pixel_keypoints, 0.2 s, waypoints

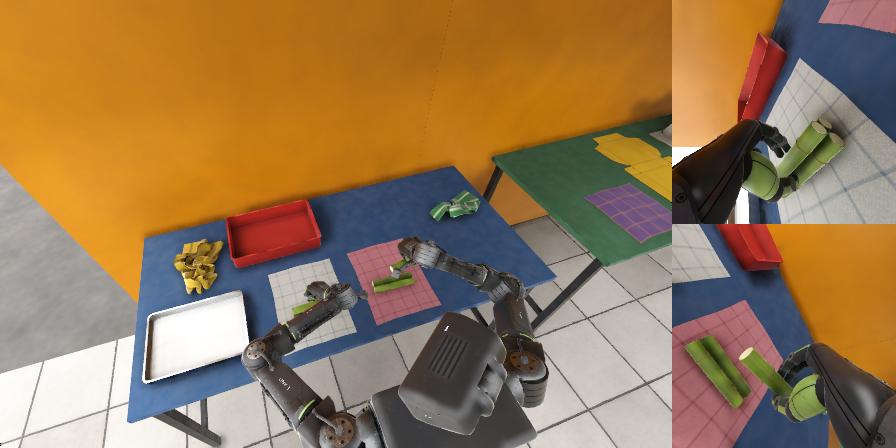R 269 129 1162, 32 50 80, -46 -66 59, 21, tips 14 29 124, 23 65 125, 6 65 125, -10 43 56, -22 42 50. L -80 290 1169, -42 71 56, 36 70 -62, 32, tips 15 -23 124, 23 -70 125, 6 -70 125, -10 -41 63, -22 -40 56. Base. Camera 1909, -2 -67 -74

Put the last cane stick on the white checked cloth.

R568529500575556503570547496t502524492i499488496m500489496r500499500l501499500 L491587500480624503475610497t500499500i500501500m500501500r500500502l500500502 B500500500
